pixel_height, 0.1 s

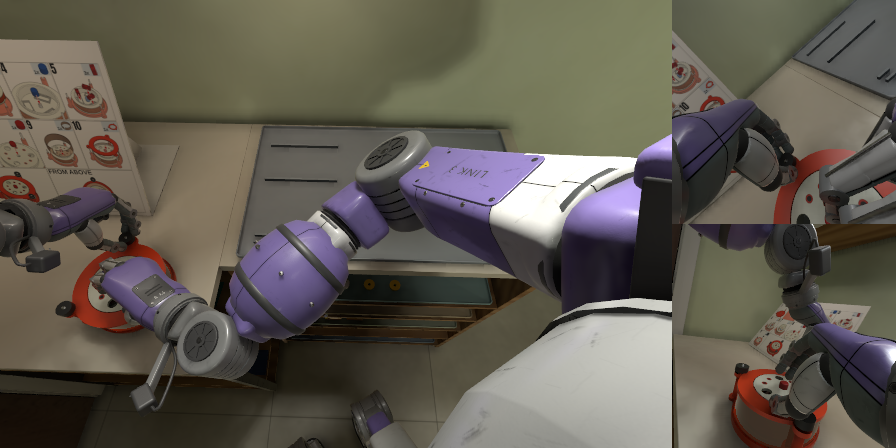R -324 462 143, -66 74 13, -51 -57 64, 29, tips 15 26 124, 24 70 126, 7 70 125, -10 40 66. L -359 469 249, -1 100 0, -20 0 -98, 15, tips 16 -32 124, 23 -62 125, 6 -62 124, -10 -42 56. Base. Head -29 60. Camera 535, 0 86 51, 100 0 0

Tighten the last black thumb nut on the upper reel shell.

R123299063500500499527t493474500i501499500r500500500 L122236066500536499485t499488496i499506498m500503499r500500500 B500500500 E500500
